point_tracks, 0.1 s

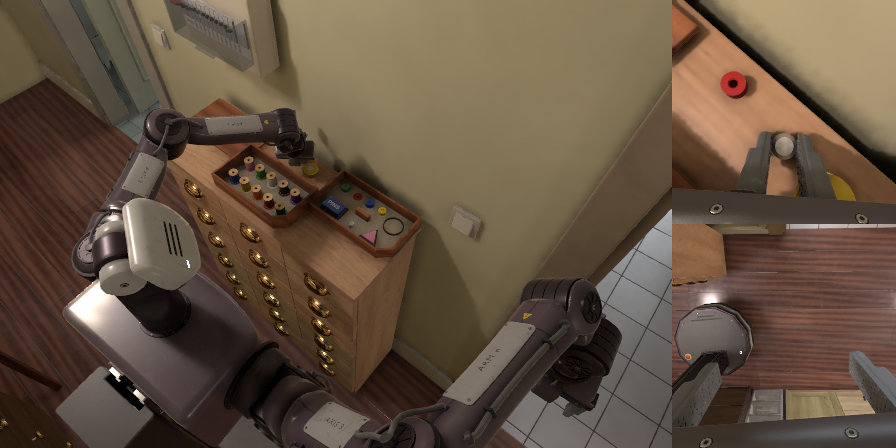R 336 276 781, 2 56 83, 80 48 -35, 110. L -113 -206 1434, 5 9 99, 100 4 -5, 20. Base. Camera 1087, -2 -56 -83
0: (560.9, 364.1, 0.682)
1: (498.0, 363.7, 0.804)
2: (571.4, 410.2, 0.758)
10: (293.2, 146.7, 1.315)
11: (305.1, 156.9, 1.433)
12: (292.2, 156.5, 1.435)
base: (0.000, 0.000, 0.000)

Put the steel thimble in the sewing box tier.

0: (561.0, 364.2, 0.682)
1: (498.1, 363.7, 0.804)
2: (571.5, 410.3, 0.758)
10: (293.3, 146.6, 1.315)
11: (304.6, 156.8, 1.433)
12: (292.8, 156.4, 1.435)
